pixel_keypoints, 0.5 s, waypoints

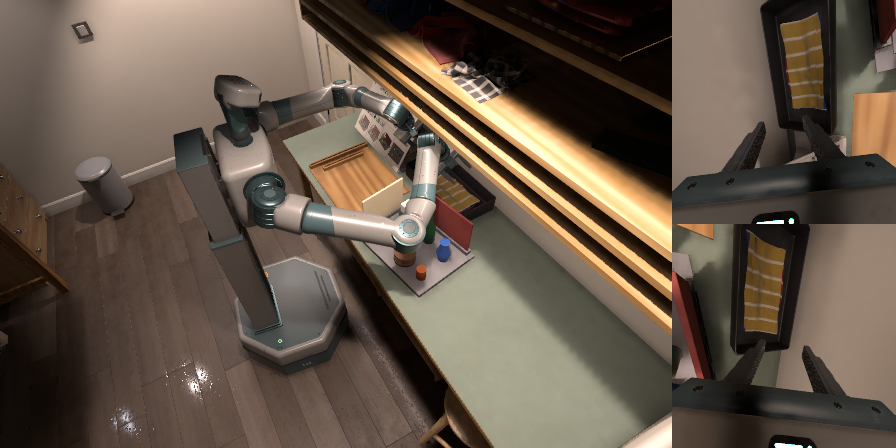R 466 -192 1563, 60 30 74, 66 -71 -25, 69. L 370 -330 1696, 60 30 74, -66 71 25, 69. Base. Camera 1318, -11 -65 -75

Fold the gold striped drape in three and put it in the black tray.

R599399475611425477629388459 L565354478578380479593346462 B500500500
